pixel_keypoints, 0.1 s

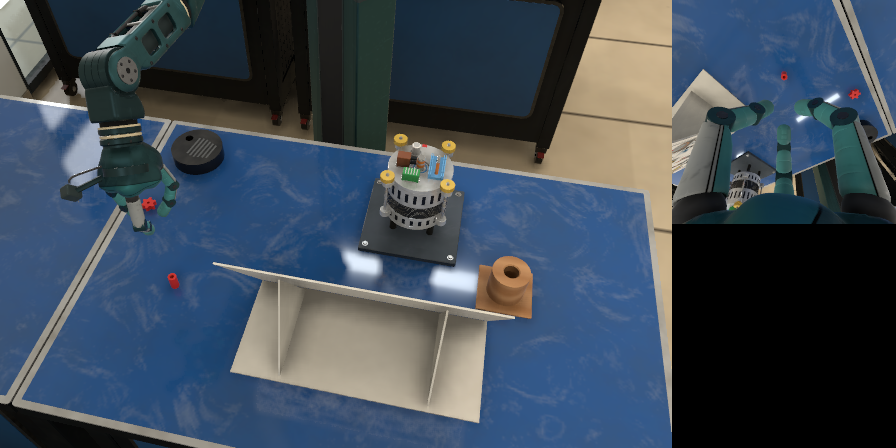R -305 -13 1010, 1 63 78, -15 -77 62, 30, tips 0 -23 153, 20 12 153, -20 12 153. Base. Camera 981, -1 -63 -78

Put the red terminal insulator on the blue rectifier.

R295419510314509511316479508t500500501i500500500m500500500 B500500500
